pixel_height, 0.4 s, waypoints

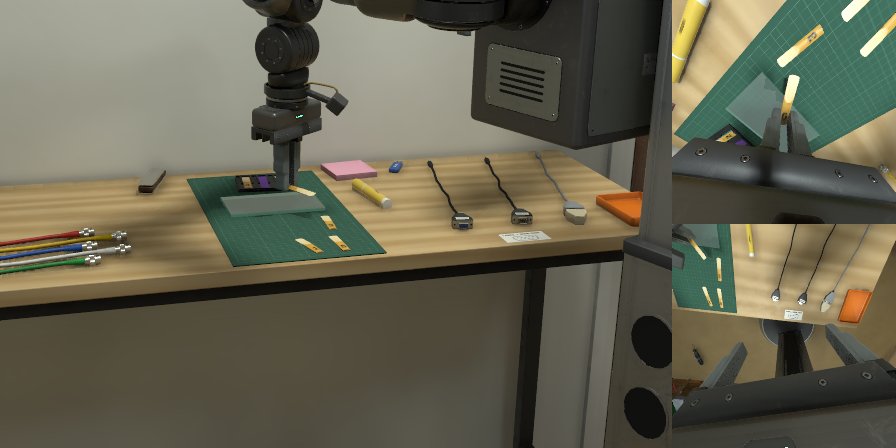R 231 249 1592, 0 100 0, 81 0 58, 110. L -69 504 1654, -1 100 3, -62 2 -78, 11. Base. Camera 555, 0 33 94, 100 -1 0

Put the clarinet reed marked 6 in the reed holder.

L280174050502414497497 B500500500
